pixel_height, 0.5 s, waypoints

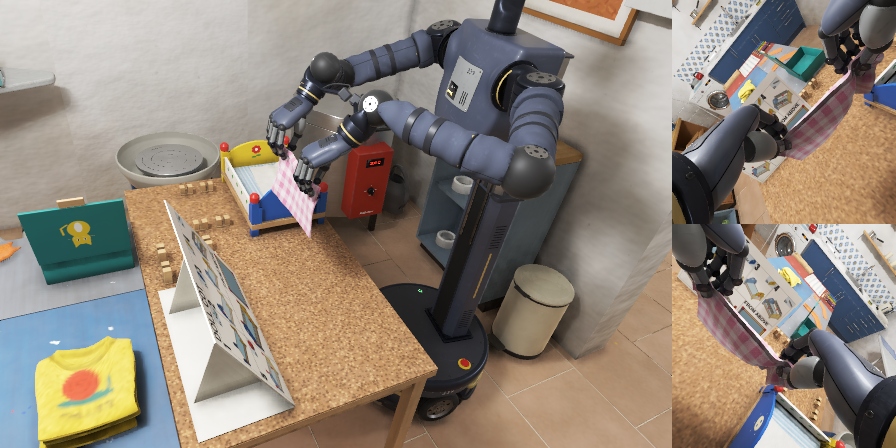R -59 548 1043, -1 100 -1, -78 -1 -63, 0, tips 16 47 123, 21 62 125, 4 59 124, -13 56 122, -27 59 109. L 12 544 891, -1 100 0, 99 1 16, 0, tips 16 -49 124, 21 -65 125, 4 -62 125, -13 -57 122, -27 -60 109. Base. Camera 859, 6 58 81, 99 -11 0

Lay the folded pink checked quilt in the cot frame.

R270122347500500500501t502516493i499490497m500497499r500499500l499500500 L294150350500500500500t501482492i500510497m500506498r500499500 B500500500
